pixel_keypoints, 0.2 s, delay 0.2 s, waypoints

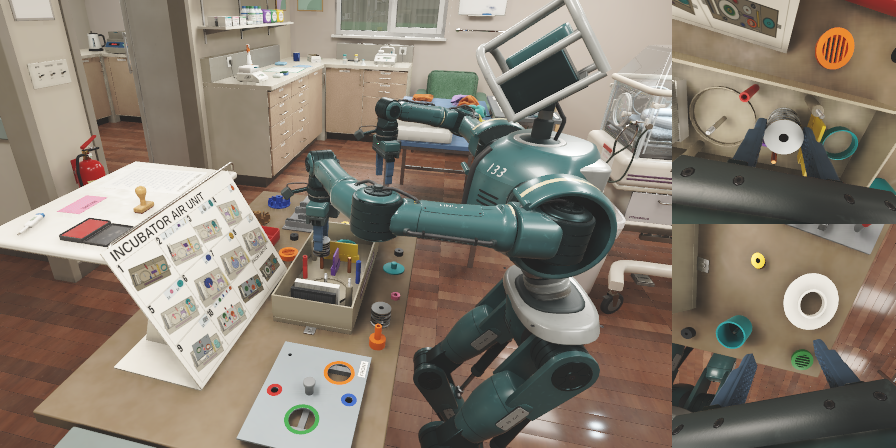R 151 -153 1358, -1 89 45, -27 -44 86, 72. L -38 44 1099, -2 89 45, 23 -43 87, 43. Base. Camera 630, 2 -89 -45

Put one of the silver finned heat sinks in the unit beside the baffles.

R549371500552434500541420500 L484466504487522501482537508 B500500500
